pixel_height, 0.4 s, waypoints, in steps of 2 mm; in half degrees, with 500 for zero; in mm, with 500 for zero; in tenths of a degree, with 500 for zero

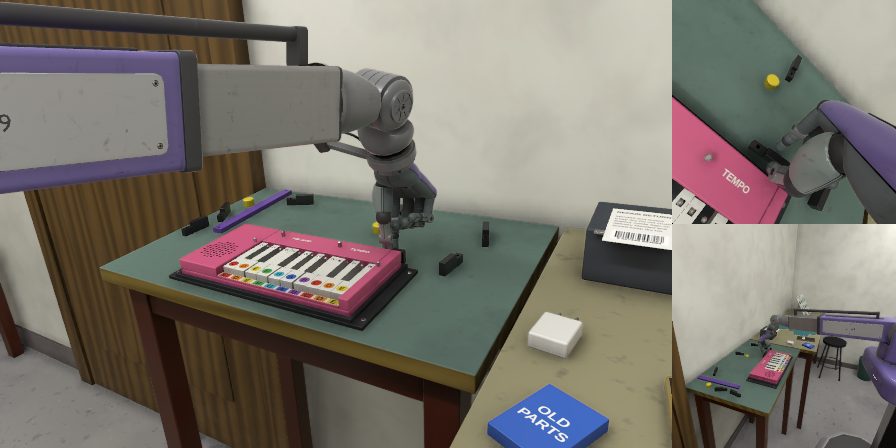R 60 324 716, -10 97 -20, 44 23 87, 1, tips 18 37 122, 20 69 124, 7 37 86, -9 31 79, -18 32 71. Base. Camera 1214, -3 37 93, 100 7 0

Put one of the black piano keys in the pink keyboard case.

R392247442500500500505t502498500i501506500m500499500r500500499l500501500 B500500500
